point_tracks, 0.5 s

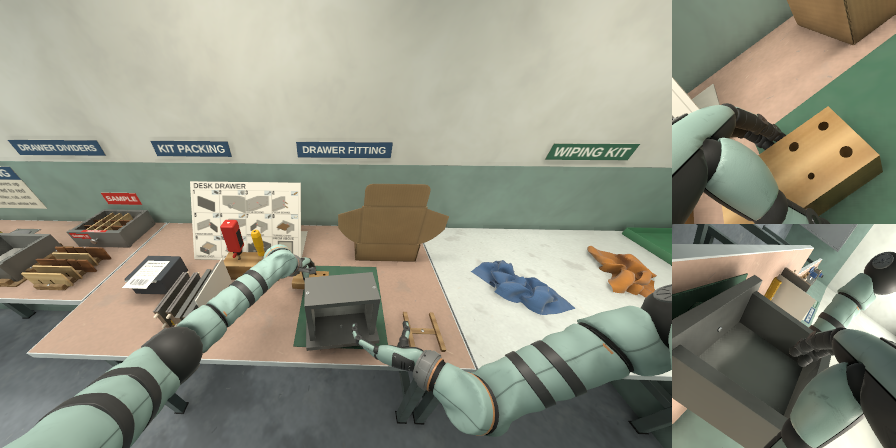R 101 233 509, -10 -36 93, -99 7 -8, 81, tips 12 -18 99, 18 97 99, 3 98 101. L -86 189 773, 26 82 51, -8 55 -83, 72, tips 13 3 105, 18 -82 105, 3 -82 105. Base. Camera 630, 0 -81 -59
0: (398.6, 378.2, 0.398)
1: (401.0, 323.0, 0.513)
2: (357.7, 327.5, 0.505)
3: (0.012, -0.018, 0.099)
4: (0.018, 0.097, 0.099)
5: (0.003, 0.098, 0.101)
10: (298.3, 251.6, 0.712)
11: (307.8, 288.3, 0.735)
12: (312.3, 268.2, 0.812)
13: (0.013, 0.003, 0.105)
14: (0.018, -0.082, 0.105)
15: (0.003, -0.082, 0.105)
base: (0.000, 0.000, 0.000)

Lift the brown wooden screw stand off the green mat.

0: (398.6, 378.2, 0.398)
1: (400.9, 323.0, 0.513)
2: (357.8, 327.6, 0.505)
3: (0.012, -0.019, 0.099)
5: (0.004, 0.098, 0.100)
10: (298.2, 251.9, 0.711)
11: (308.1, 287.5, 0.739)
12: (312.1, 269.4, 0.808)
13: (0.013, -0.002, 0.105)
14: (0.018, -0.077, 0.105)
15: (0.003, -0.077, 0.105)
